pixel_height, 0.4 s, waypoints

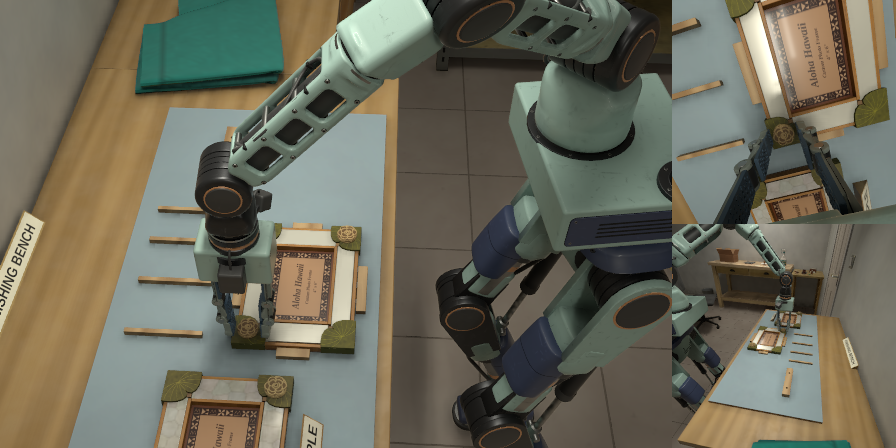R -134 985 715, 0 100 1, 100 0 -7, 38. Base. Camera 1037, -1 74 67, 100 1 0

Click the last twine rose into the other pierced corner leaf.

R246316062500500500500 B500500500
